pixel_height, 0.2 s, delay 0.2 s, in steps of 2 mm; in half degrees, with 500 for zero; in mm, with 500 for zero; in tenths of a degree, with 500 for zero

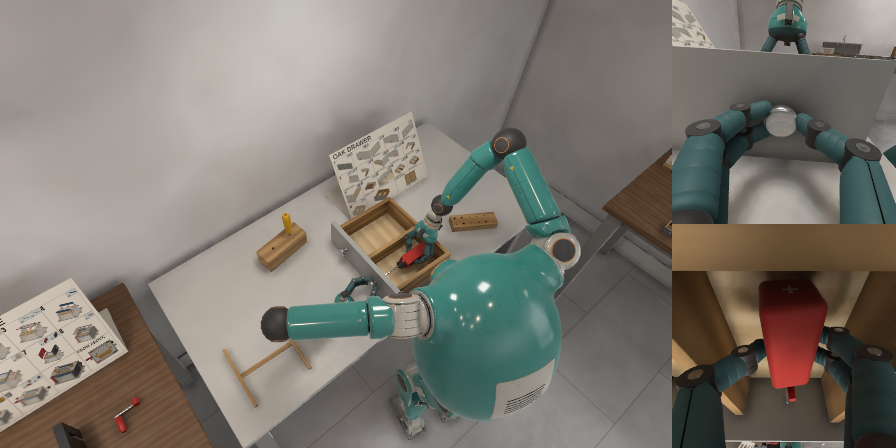R 263 1336 858, -32 92 -23, 63 3 -77, 34, tips 0 -22 142, 12 30 148, -12 30 148. L 101 1335 726, 78 2 63, 63 -1 -78, 20, tips 0 18 145, 12 -19 146, -12 -19 146. Base. Camera 1403, -1 80 60, 100 2 0

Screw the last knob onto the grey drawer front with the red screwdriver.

R413252034499500500485t500537479i500460482m500459482 L371284034500500500485t500467482i500532484m500530485 B500500500
